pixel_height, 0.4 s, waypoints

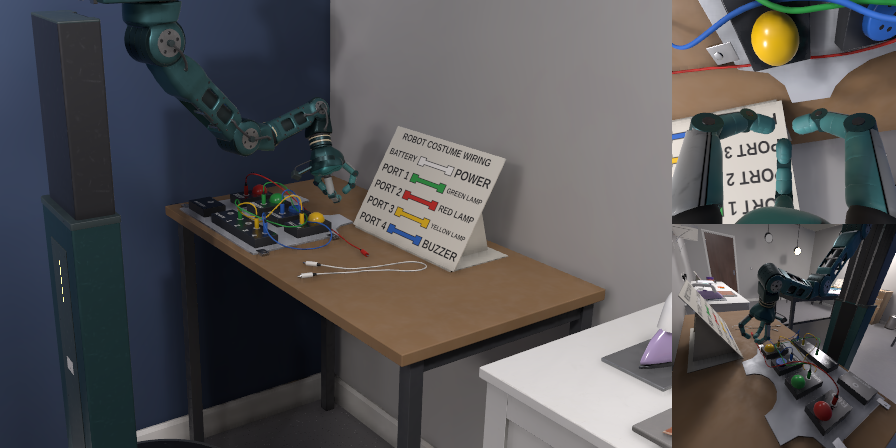R 15 735 2350, 33 92 20, 11 -25 96, 23, tips 0 -20 136, 17 10 136, -17 10 136. Base. Camera 825, 0 33 94, 100 0 0

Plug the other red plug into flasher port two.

R352206097460463509500t500500500i500500500m500500500 B500500500
